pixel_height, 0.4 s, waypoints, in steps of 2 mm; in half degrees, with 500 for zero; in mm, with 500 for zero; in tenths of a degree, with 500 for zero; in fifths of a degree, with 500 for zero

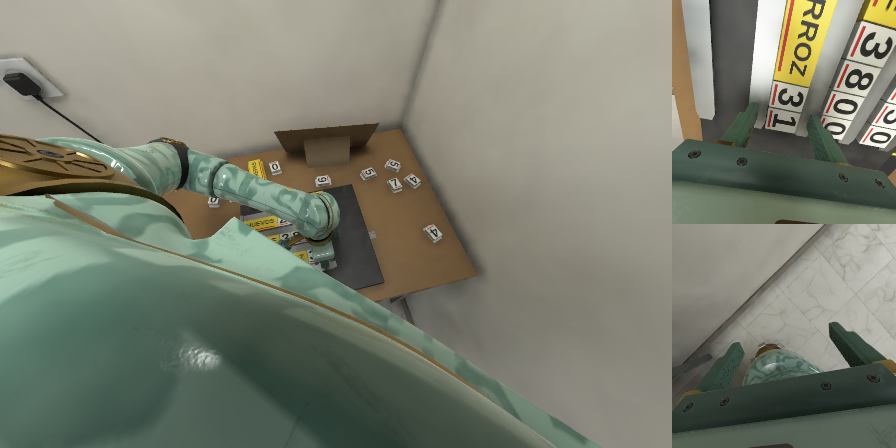R 270 854 -221, 32 92 -24, -31 -13 -94, 110. L -38 579 209, 1 100 0, -22 0 98, 63. Base. Head 32 63. Camera 1416, 0 89 45, 100 0 0

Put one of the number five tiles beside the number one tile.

L329236425502472494500 B500500500
